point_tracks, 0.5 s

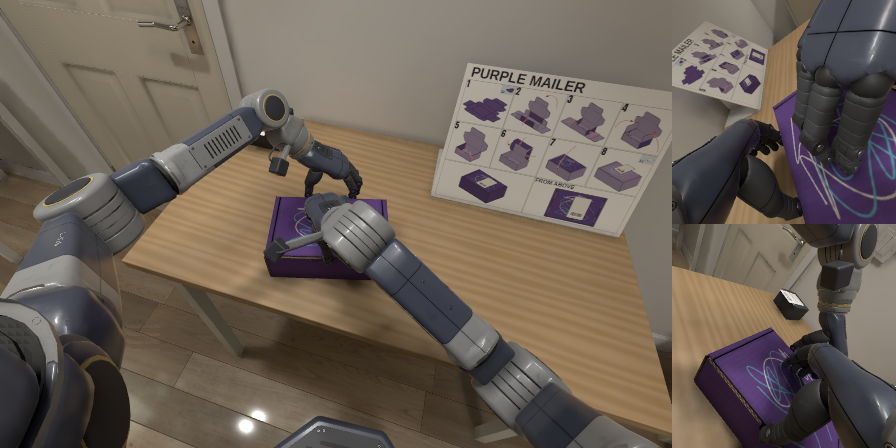R -31 22 630, -5 48 88, -30 -84 44, 84, tips 15 -3 124, 21 96 126, 4 96 125, -13 97 122, -28 97 106. L -10 -59 723, 0 61 79, -100 3 -2, 76, tips 14 -1 125, 21 -92 126, 4 -92 125, -12 -93 121, -28 -94 107. Base. Head 12 52. Camera 1385, 0 -61 -79
0: (319.6, 200.8, 0.525)
1: (326.6, 258.7, 0.607)
2: (311.5, 211.9, 0.653)
3: (0.015, -0.003, 0.124)
4: (0.021, 0.096, 0.126)
5: (0.004, 0.096, 0.125)
6: (-0.013, 0.097, 0.122)
7: (-0.028, 0.097, 0.106)
10: (329.5, 153.7, 0.628)
11: (308.4, 196.8, 0.722)
12: (352.1, 195.7, 0.724)
13: (0.014, -0.001, 0.125)
14: (0.021, -0.092, 0.126)
15: (0.004, -0.092, 0.125)
16: (-0.012, -0.093, 0.121)
17: (-0.028, -0.094, 0.107)
base: (0.000, 0.000, 0.000)
head: (0.210, 0.906)

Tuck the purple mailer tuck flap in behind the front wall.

0: (319.7, 195.5, 0.519)
1: (325.6, 250.7, 0.605)
2: (312.5, 210.4, 0.644)
3: (0.012, 0.010, 0.125)
4: (0.021, 0.096, 0.125)
5: (0.004, 0.096, 0.126)
7: (-0.028, 0.098, 0.106)
10: (329.7, 154.9, 0.627)
11: (308.8, 197.9, 0.721)
12: (352.0, 197.0, 0.723)
13: (0.020, -0.001, 0.125)
14: (0.023, -0.091, 0.126)
16: (-0.012, -0.092, 0.122)
17: (-0.027, -0.093, 0.107)
